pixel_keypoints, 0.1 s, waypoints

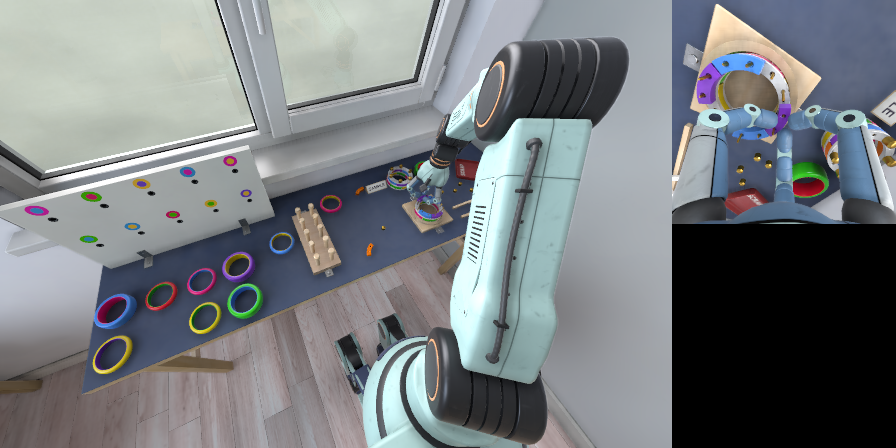R 300 -94 785, -4 59 81, -42 -74 52, 13, tips 0 -16 133, 12 7 132, -11 7 132. Base. Camera 640, 0 -56 -83

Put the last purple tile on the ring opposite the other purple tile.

R597420504586462508582457500t500505497i499497498m500497499 B500501500
